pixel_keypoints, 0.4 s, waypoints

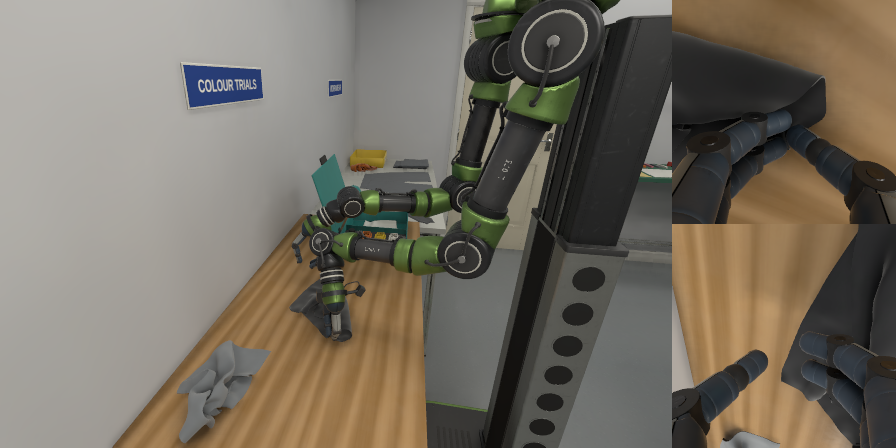R -92 115 1094, -30 89 33, 95 28 11, 23, tips 0 -21 146, 12 20 147, -12 20 147. L -7 285 921, 0 92 38, 21 37 -90, 0, tips 0 11 146, 12 -3 147, -12 -4 147. Base. Camera 1494, 0 -92 -38

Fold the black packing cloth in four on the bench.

R481502500461549499477557500t500500500i500500500m500500500 L496604500497665500496657500t500477488i500515491m500515491 B500500500
